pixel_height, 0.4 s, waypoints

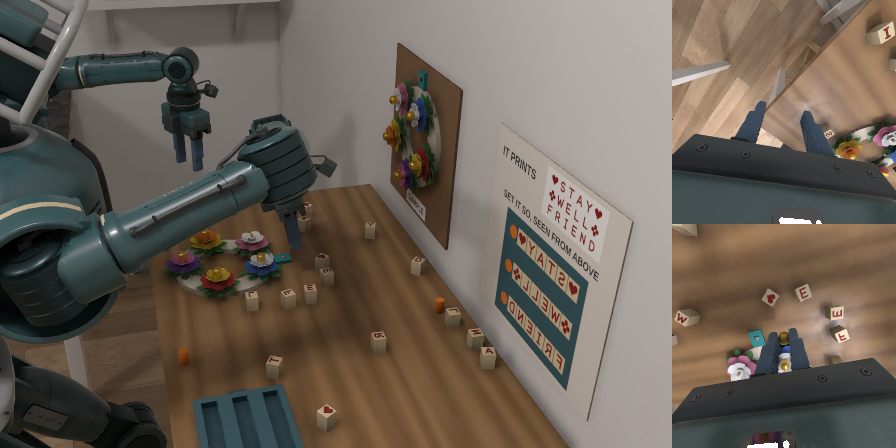R -67 675 1179, 17 99 4, 26 0 -97, 15. L -305 651 1471, 0 100 0, 71 0 -71, 49. Base. Camera 753, 1 48 88, 100 -1 0

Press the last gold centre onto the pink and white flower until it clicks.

R260221078500500500494 L188160102500500500500 B500500500
